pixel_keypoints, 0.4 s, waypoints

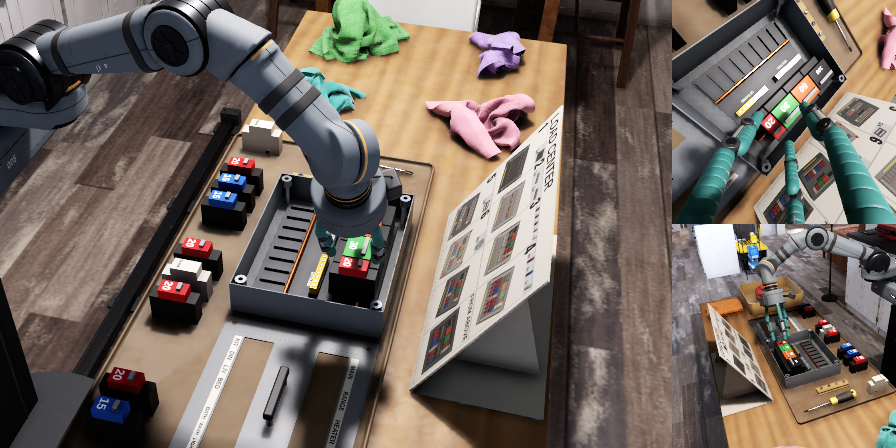R 30 26 1323, 7 38 92, 20 -91 36, 65. Base. Camera 1837, 3 -76 -65

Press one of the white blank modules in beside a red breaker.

R477461489479545490490472489
